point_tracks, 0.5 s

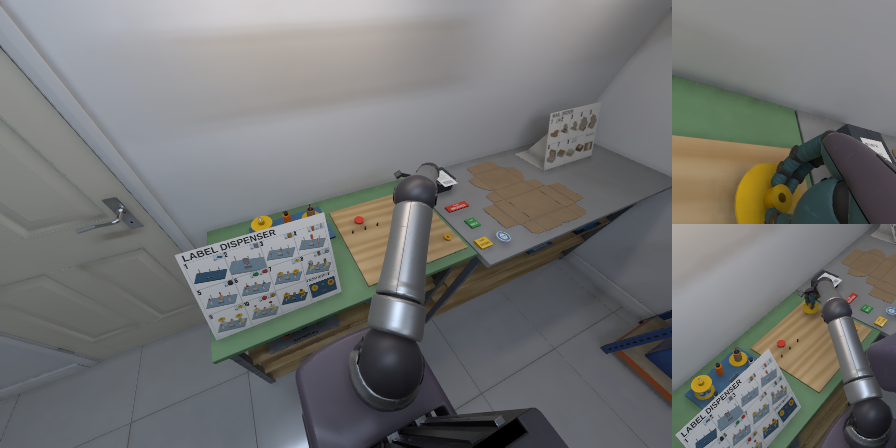R 344 -135 1060, 0 67 75, 17 -74 66, 19, tips 15 30 124, 24 63 125, 7 64 125, -9 40 59, -21 40 54. Base. Camera 764, 0 -66 -75
0: (414.7, 173.1, 0.971)
1: (408.2, 197.0, 1.048)
2: (407.8, 191.7, 1.073)
3: (0.015, 0.030, 0.124)
4: (0.024, 0.063, 0.125)
5: (0.007, 0.064, 0.125)
6: (-0.009, 0.040, 0.059)
7: (-0.021, 0.040, 0.054)
base: (0.000, 0.000, 0.000)

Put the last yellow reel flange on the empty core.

0: (386.3, 169.7, 0.920)
1: (382.7, 194.1, 1.001)
2: (381.0, 190.7, 1.017)
3: (0.017, 0.042, 0.120)
4: (0.023, 0.058, 0.123)
5: (0.005, 0.058, 0.123)
6: (-0.010, 0.042, 0.056)
7: (-0.021, 0.041, 0.051)
